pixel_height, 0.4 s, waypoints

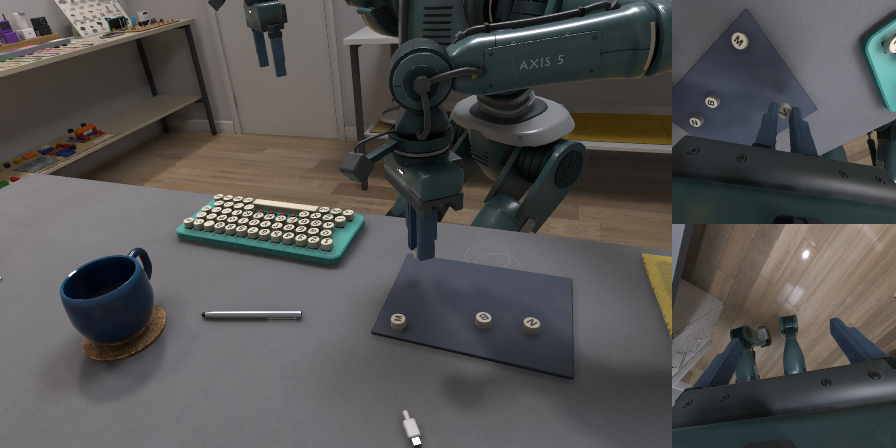R -157 198 983, 0 100 0, -41 0 91, 110. L 73 327 468, 0 100 0, -29 0 96, 15. Base. Camera 385, -5 52 85, 99 10 0

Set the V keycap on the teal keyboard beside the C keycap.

R271064186 L325205066501500500485 B500500500
